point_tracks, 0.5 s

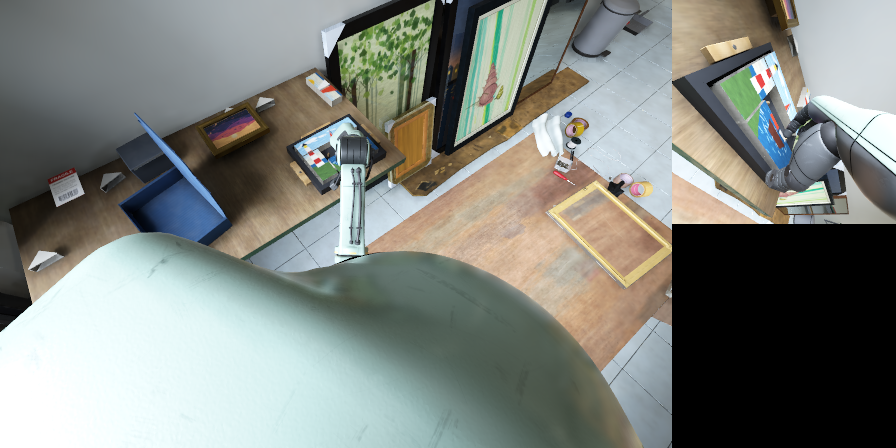R 65 -222 920, 48 7 88, -58 -73 37, 44, tips 20 13 149, 20 99 150, 8 53 80, -13 49 71. Base. Camera 799, 0 -43 -90
0: (337.8, 140.1, 0.814)
1: (362.0, 158.8, 0.908)
2: (349.7, 145.8, 0.931)
3: (0.020, 0.013, 0.149)
4: (0.020, 0.099, 0.150)
5: (0.008, 0.053, 0.080)
6: (-0.013, 0.049, 0.071)
base: (0.000, 0.000, 0.000)

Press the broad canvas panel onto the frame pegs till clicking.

0: (341.1, 148.3, 0.826)
1: (365.5, 167.0, 0.916)
2: (353.6, 153.8, 0.942)
3: (0.020, 0.012, 0.149)
4: (0.020, 0.100, 0.150)
5: (0.008, 0.053, 0.089)
6: (-0.013, 0.048, 0.079)
